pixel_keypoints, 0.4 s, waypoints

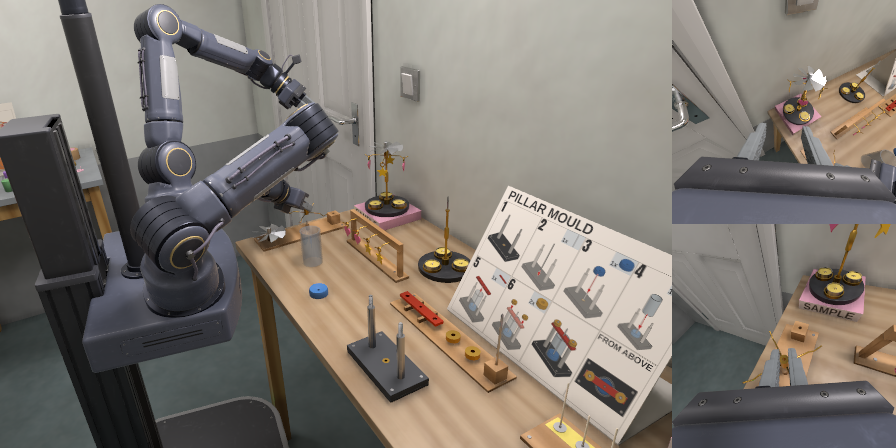R -88 -51 1483, 50 28 82, 80 23 -56, 11. L -55 -331 1539, 78 60 19, -14 45 -88, 50. Camera 699, -6 -89 -45

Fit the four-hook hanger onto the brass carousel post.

R477417419502442416508445417 L449296500479339500483330500
